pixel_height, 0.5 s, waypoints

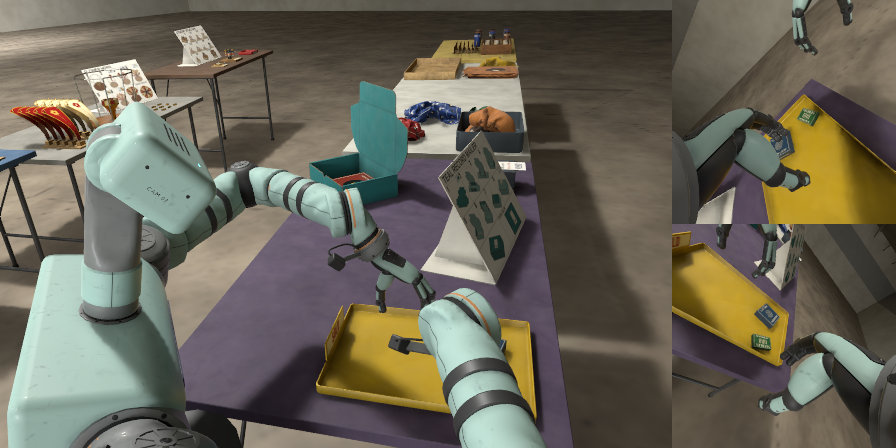R 160 546 577, 0 100 0, 57 0 82, 57, tips 12 5 104, 18 74 105, 4 74 105. L 84 545 785, 0 100 0, -97 0 25, 57, tips 13 -5 104, 17 -74 105, 4 -74 105. Base. Camera 698, -3 43 90, 100 6 0

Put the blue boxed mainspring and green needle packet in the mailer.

R475388143500511500514t500491500i500508500m500508500 L412310144500500500513t500508500i500491500m500492500 B500500500
